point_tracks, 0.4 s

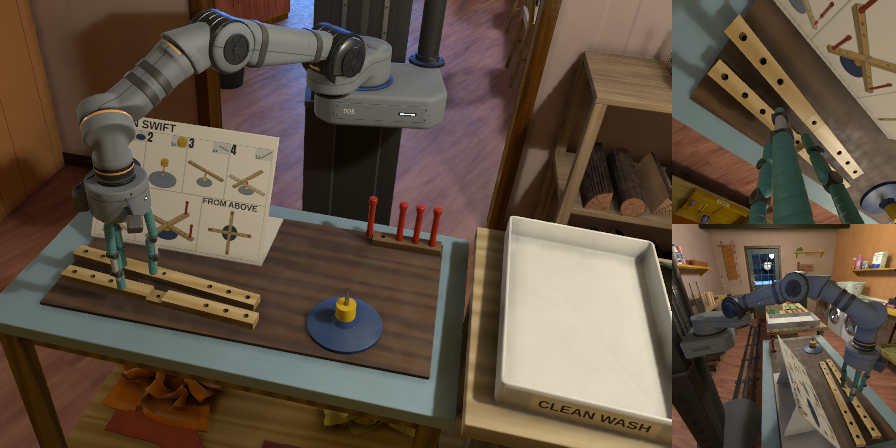R -372 83 1142, -6 81 58, 28 -55 79, 57. Base. Camera 820, 6 -81 -59
0: (121.7, 214.8, 1.072)
1: (119.4, 281.7, 1.111)
2: (142.1, 256.2, 1.172)
base: (0.000, 0.000, 0.000)

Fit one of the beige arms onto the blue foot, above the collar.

0: (122.8, 229.4, 1.090)
1: (120.7, 294.7, 1.130)
2: (143.0, 268.8, 1.191)
